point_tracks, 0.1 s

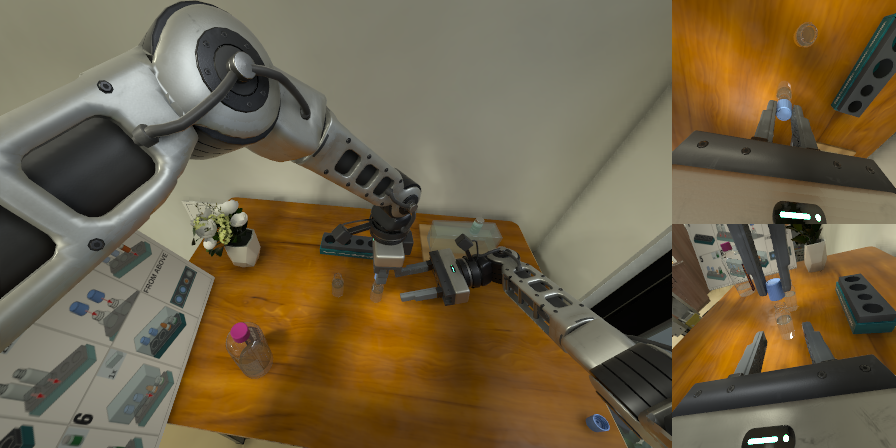R 148 133 596, -96 22 15, -5 -71 71, 51. L 93 100 559, 1 71 70, 6 -70 71, 22. Base. Camera 567, 0 -71 -70
0: (457.9, 272.8, 0.578)
1: (405.7, 297.7, 0.571)
2: (398.4, 269.9, 0.621)
10: (386.8, 231.6, 0.475)
11: (379.2, 263.3, 0.574)
12: (380.4, 279.9, 0.545)
base: (0.000, 0.000, 0.000)

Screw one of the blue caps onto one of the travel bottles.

10: (387.2, 231.9, 0.476)
11: (379.2, 267.5, 0.568)
12: (380.0, 275.5, 0.553)
